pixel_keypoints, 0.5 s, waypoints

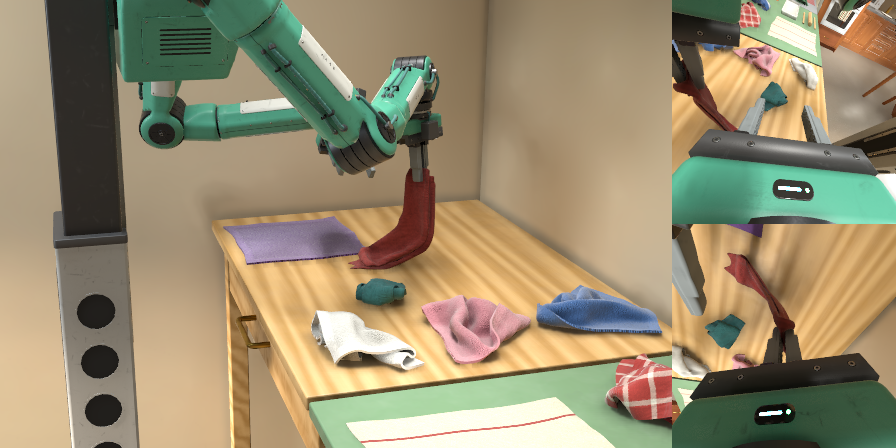R 174 -101 2033, 9 97 24, 69 -24 68, 6. L 41 -111 2012, 23 67 -71, -93 -6 -36, 55. Base. Camera 846, 0 -95 -30

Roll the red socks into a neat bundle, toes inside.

R581299495588387495592383494 L505356498507414503541401497 B500500500
